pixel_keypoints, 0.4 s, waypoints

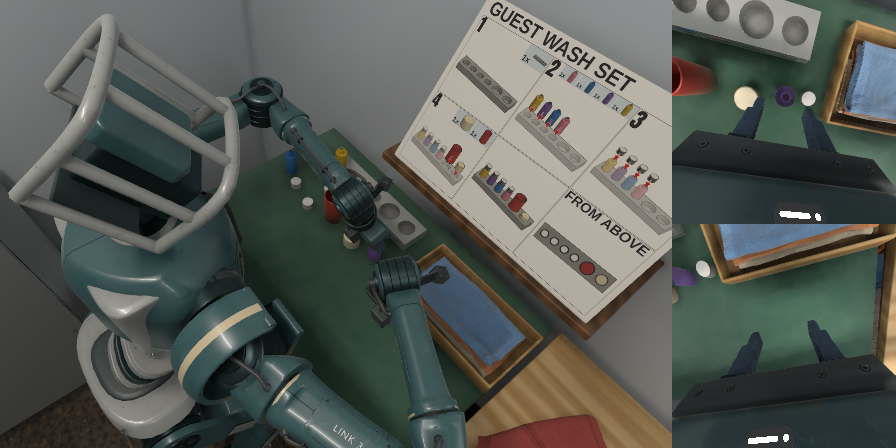R 113 185 866, 9 49 86, 61 65 -44, 64. L 80 33 1022, 23 38 89, 61 66 -44, 53. Base. Camera 939, 4 -59 -81

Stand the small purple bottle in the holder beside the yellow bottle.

R558613512 L523493511545542508522506511 B500500500
